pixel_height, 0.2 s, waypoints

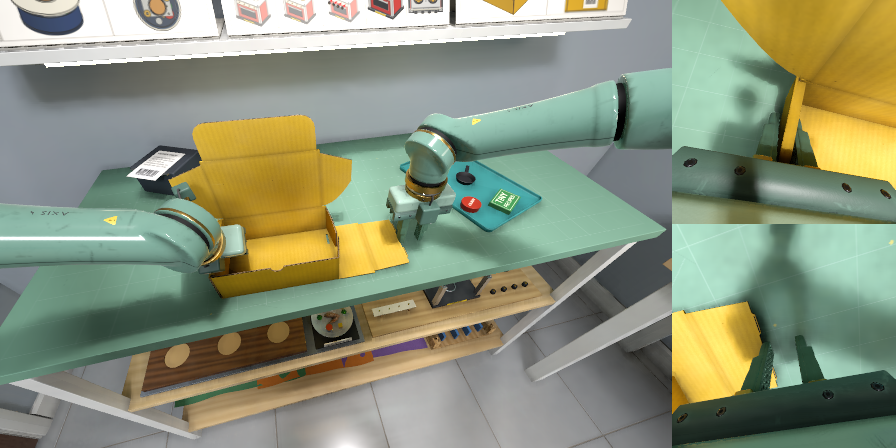R 156 419 376, 1 100 0, 98 -1 19, 29. L -221 414 331, -15 82 56, 97 2 23, 14. Base. Head -11 46. Camera 437, 0 72 70, 100 0 0

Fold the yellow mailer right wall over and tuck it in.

R406226044500499501502 L225251015502499501500 B500500501
